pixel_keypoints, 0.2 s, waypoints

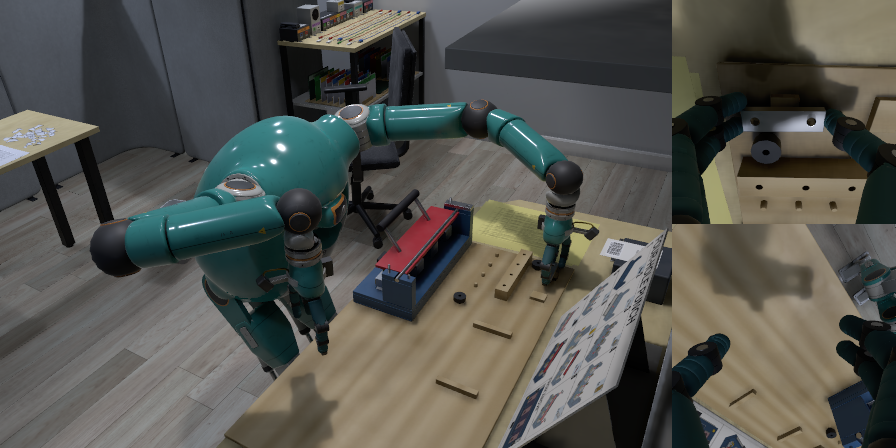R -42 181 1045, 7 85 52, -35 -46 81, 90, tips 0 -54 145, 12 53 147, -12 53 147. L 492 104 1353, 7 86 51, -56 46 -69, 62, tips 0 41 145, 12 -38 146, -12 -40 147. Base. Camera 852, -7 -85 -52

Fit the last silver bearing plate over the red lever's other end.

R469569500487681498466623502t500500500i500501500m500501500 L719495497709571505717554489t500481497i500513498m500516498 B500500500
